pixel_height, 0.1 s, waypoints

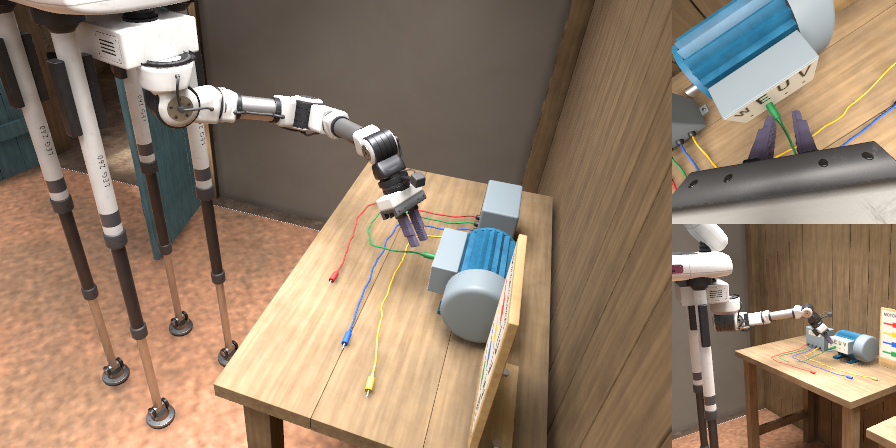R 208 665 921, 43 81 -39, -67 0 -74, 24. Base. Camera 795, 2 57 82, 100 -3 0

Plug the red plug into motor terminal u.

R400233141500529500512 B500500500
